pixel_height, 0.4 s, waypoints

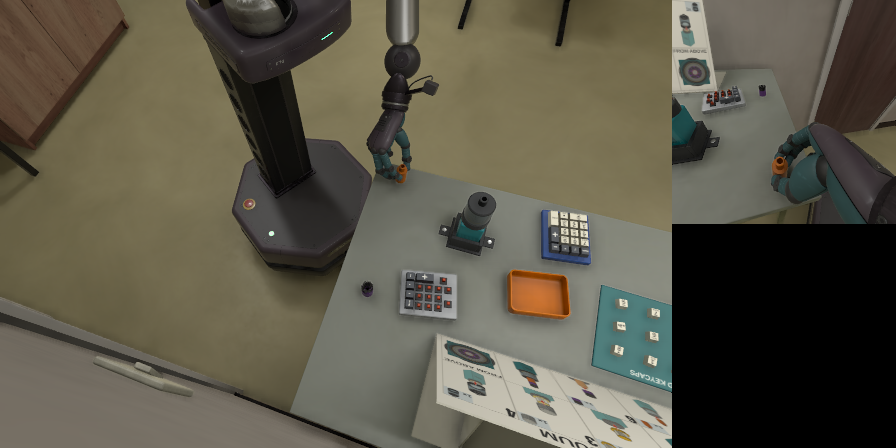R 88 849 551, 35 85 -40, -76 0 -65, 17, tips 15 29 124, 24 60 126, 6 61 125, -10 40 61, -21 40 55. Base. Camera 891, -6 89 44, 100 7 0

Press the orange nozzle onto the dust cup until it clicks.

R426164105500482500486t502516496i498490497m500494498r500500497l500501497 B500500500
